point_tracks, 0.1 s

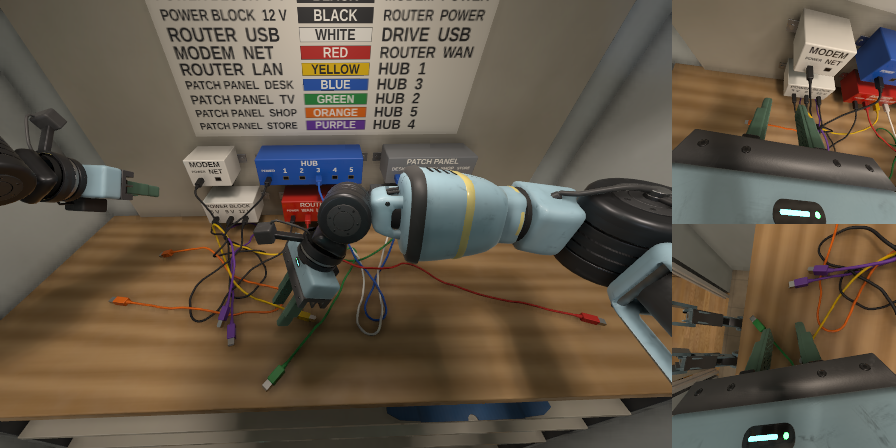R -91 143 409, -50 77 39, -36 -60 72, 32. L -381 -65 471, 8 -1 100, 100 5 -8, 34. Base. Head 0 40. Camera 475, 0 -76 -64
0: (314.9, 256.6, 0.362)
1: (284.9, 320.8, 0.390)
2: (278.9, 294.7, 0.427)
10: (67.9, 179.0, 0.351)
11: (153.4, 190.3, 0.469)
12: (127.8, 189.2, 0.473)
base: (0.000, 0.000, 0.000)
head: (0.000, 0.701)

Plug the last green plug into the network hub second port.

0: (315.6, 271.1, 0.374)
1: (287.5, 340.7, 0.384)
2: (273.8, 315.8, 0.417)
10: (67.6, 178.6, 0.351)
11: (153.4, 190.0, 0.468)
12: (127.4, 188.8, 0.473)
